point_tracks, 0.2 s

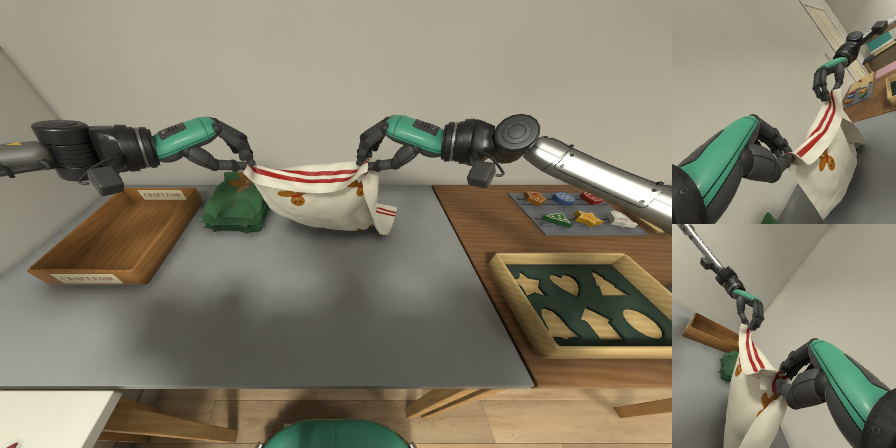R 61 -116 435, -57 34 75, -68 -70 -21, 0, tips 16 43 121, 21 59 125, 4 58 124, -13 54 122, -28 56 109. L -177 -116 435, 52 28 80, -61 78 12, 0, tips 16 -46 121, 20 -57 125, 5 -55 123, -13 -52 122, -28 -54 109. Base. Head 0 36. Camera 481, 0 -71 -70
0: (418.9, 121.2, 0.345)
1: (369.6, 166.9, 0.437)
2: (362.9, 159.2, 0.433)
3: (0.016, 0.043, 0.121)
4: (0.021, 0.059, 0.125)
5: (0.004, 0.058, 0.124)
6: (-0.013, 0.054, 0.122)
7: (-0.028, 0.056, 0.109)
10: (176.5, 123.8, 0.339)
11: (241.0, 167.5, 0.436)
12: (246.8, 159.1, 0.434)
13: (0.016, -0.046, 0.121)
14: (0.020, -0.057, 0.125)
15: (0.005, -0.055, 0.123)
16: (-0.013, -0.052, 0.122)
17: (-0.028, -0.054, 0.109)
base: (0.000, 0.000, 0.000)
head: (-0.001, 0.630)

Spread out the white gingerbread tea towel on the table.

0: (415.4, 130.2, 0.348)
1: (367.6, 175.2, 0.439)
2: (360.6, 167.8, 0.434)
3: (0.017, 0.053, 0.117)
4: (0.020, 0.049, 0.122)
5: (0.005, 0.055, 0.123)
10: (175.1, 133.2, 0.341)
11: (239.1, 175.9, 0.438)
12: (245.2, 167.7, 0.436)
13: (0.018, -0.060, 0.114)
14: (0.020, -0.044, 0.120)
15: (0.004, -0.052, 0.122)
